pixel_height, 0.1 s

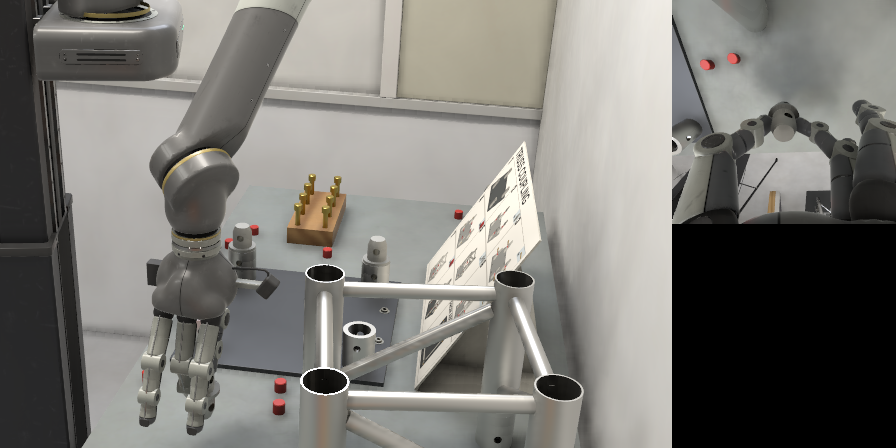R -149 664 1002, 0 100 0, -23 0 -97, 26, tips 0 -26 175, 30 98 175, 0 23 177, -30 98 175. Base. Camera 775, 2 41 91, 100 -4 0

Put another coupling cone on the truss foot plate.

R218347138500518499485t500527488i500497501m500460480r500497501 B500500500
